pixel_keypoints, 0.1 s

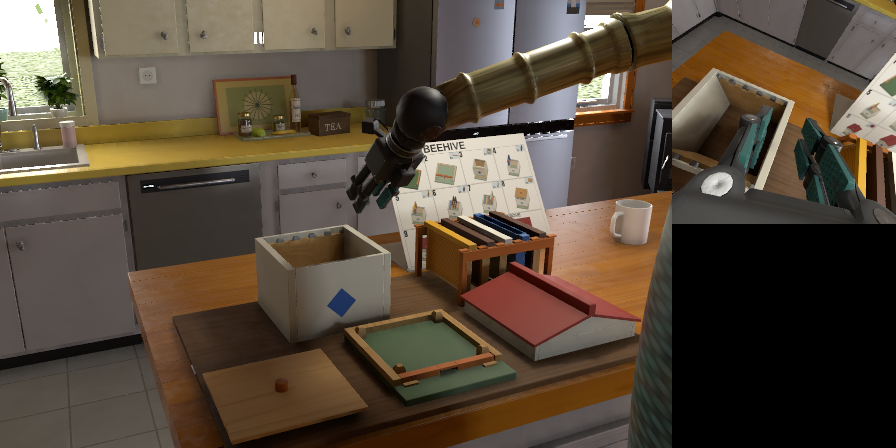R 62 -54 1237, -34 53 78, 86 -17 49, 41. Base. Camera 567, -1 -95 -30

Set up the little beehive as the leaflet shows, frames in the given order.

R547405513512463517540456513 B500500500
